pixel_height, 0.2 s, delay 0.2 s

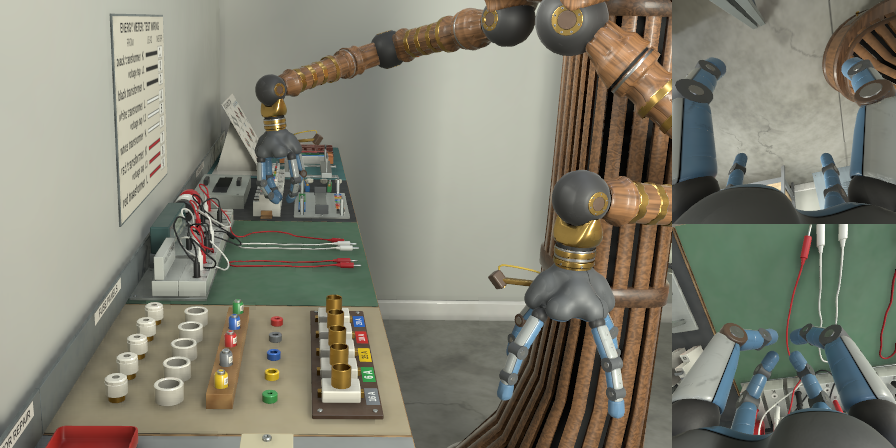R -128 463 2055, 13 99 -2, -77 9 -63, 32, tips 0 -26 179, 25 0 178, 0 26 178, -25 0 178. L 363 525 1113, 0 100 0, -47 0 88, 195, tips 0 110 179, 110 0 179, 0 -110 179, -110 0 179. Base. Camera 576, 1 25 97, 100 -3 0

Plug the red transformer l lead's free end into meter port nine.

R310207091497506474501t500500500i500500500m500500500r500500500 L560375051 B500500500
